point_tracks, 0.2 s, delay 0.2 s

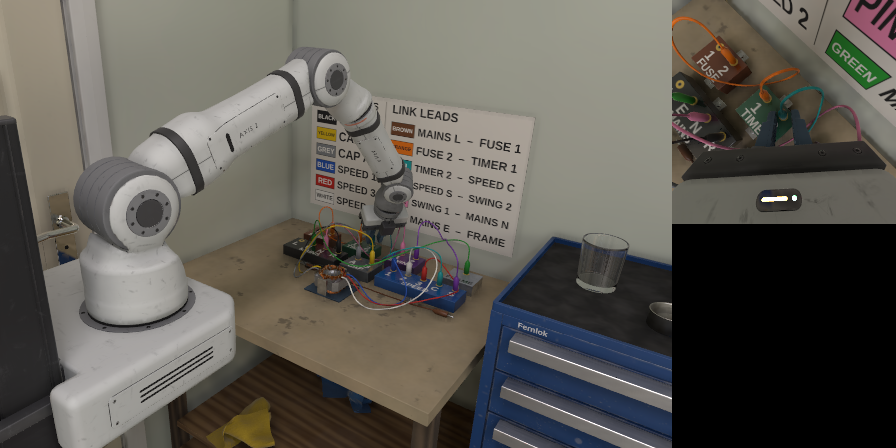R 101 36 1425, -18 57 80, 96 -8 27, 20. Base. Camera 602, 3 -93 -36
0: (385.0, 209.9, 1.329)
1: (366.1, 237.4, 1.420)
2: (380.6, 236.0, 1.431)
base: (0.000, 0.000, 0.000)

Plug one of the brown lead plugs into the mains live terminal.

0: (386.2, 207.0, 1.317)
1: (366.6, 235.0, 1.408)
2: (382.0, 233.6, 1.420)
